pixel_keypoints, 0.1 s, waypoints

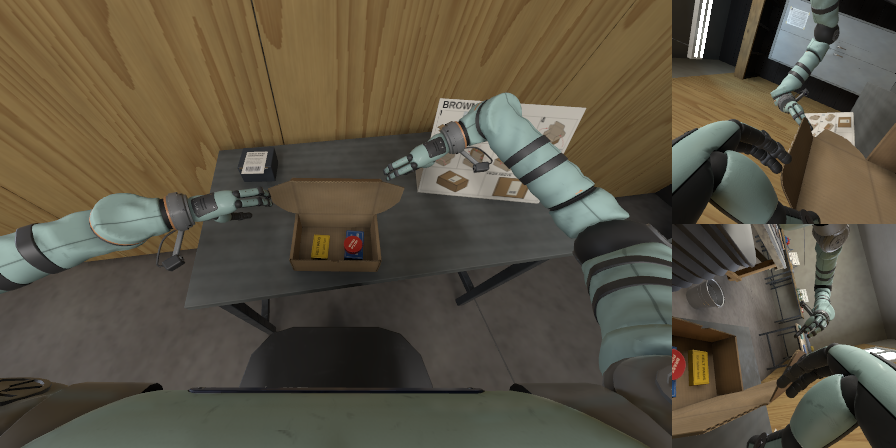R 148 -120 532, -46 25 85, -81 27 -52, 49, tips 13 8 105, 18 70 105, 3 70 105. L -162 -31 459, 47 1 88, -80 43 42, 49, tips 12 -9 104, 18 -70 105, 4 -70 105. Base. Head 0 53. Camera 1424, 0 -55 -83

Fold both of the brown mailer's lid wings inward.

R604382503571419505550427498t500499500i500500500m500501500 L360443525404475520430459519m499500500 B500501500 E500500
